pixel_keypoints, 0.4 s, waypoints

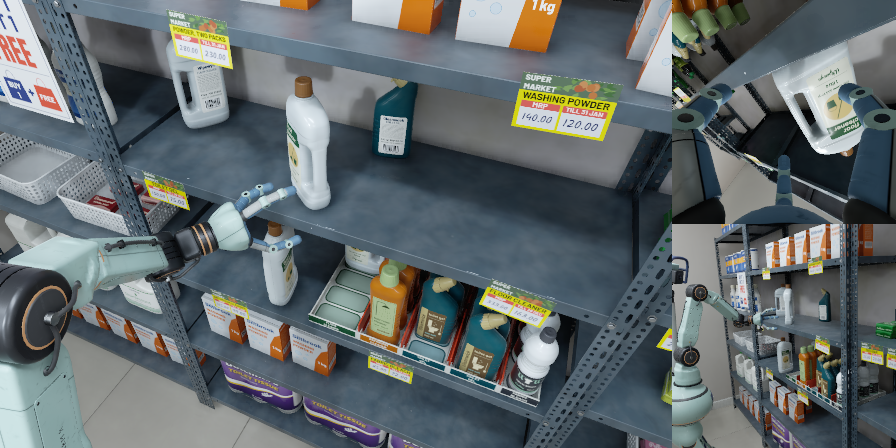R -104 -33 962, 85 -37 37, -28 -92 -26, 129, tips 0 -71 147, 63 37 146, -63 37 146. Base. Camera 1071, 0 -72 -69

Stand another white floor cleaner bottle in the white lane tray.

R369458497441481457416384522t500499500i501500500m500501500 B500500500
